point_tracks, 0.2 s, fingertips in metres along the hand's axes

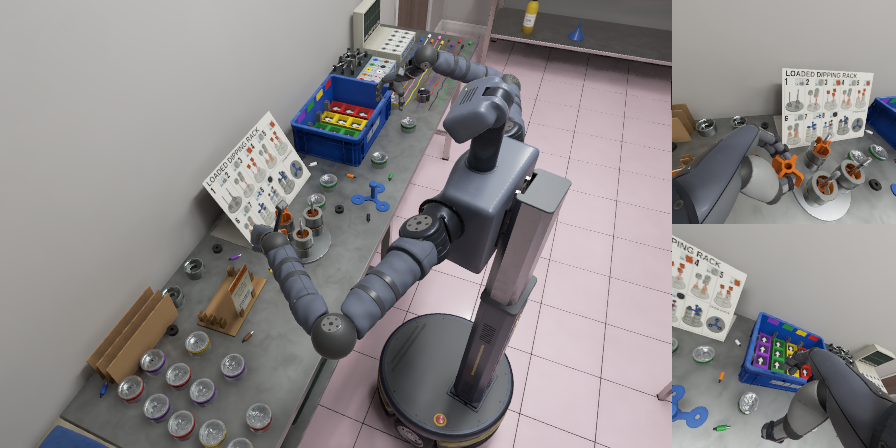R 189 -427 1725, -3 73 69, -73 -48 48, 80, tips 15 -1 125, 23 94 126, 6 94 125, -10 40 66, -22 39 60. L -173 28 1447, 36 4 93, 91 20 -36, 17, tips 15 -32 124, 23 -63 125, 6 -65 125, -10 -43 56, -22 -42 51. Base. Camera 1305, -4 -67 -74
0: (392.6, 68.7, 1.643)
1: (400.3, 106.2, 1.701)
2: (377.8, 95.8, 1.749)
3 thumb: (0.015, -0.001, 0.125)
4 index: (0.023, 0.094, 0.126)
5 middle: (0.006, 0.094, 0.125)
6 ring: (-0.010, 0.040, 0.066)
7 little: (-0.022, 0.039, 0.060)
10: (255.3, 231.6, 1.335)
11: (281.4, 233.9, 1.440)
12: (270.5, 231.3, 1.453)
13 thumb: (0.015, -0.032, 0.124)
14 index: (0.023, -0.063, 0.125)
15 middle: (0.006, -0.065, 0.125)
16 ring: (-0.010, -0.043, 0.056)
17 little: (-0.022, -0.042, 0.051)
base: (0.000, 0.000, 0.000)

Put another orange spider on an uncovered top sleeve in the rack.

5 middle: (0.006, 0.095, 0.126)
7 little: (-0.021, 0.039, 0.060)
10: (258.0, 213.9, 1.349)
11: (284.2, 217.4, 1.452)
12: (278.3, 215.2, 1.461)
13 thumb: (0.017, -0.050, 0.117)
14 index: (0.023, -0.054, 0.122)
15 middle: (0.005, -0.054, 0.120)
